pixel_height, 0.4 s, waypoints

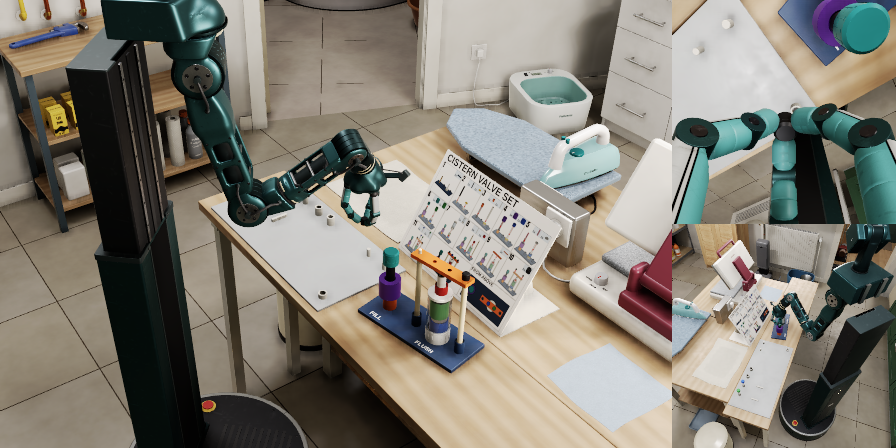R 53 1194 1704, -1 100 1, -52 1 -86, 12, tips 0 -13 152, 13 8 152, -13 7 152. Base. Camera 1431, -1 58 81, 100 1 0

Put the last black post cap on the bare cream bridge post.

R399228263499531500488t500511495i485491491m515492491 B500500500
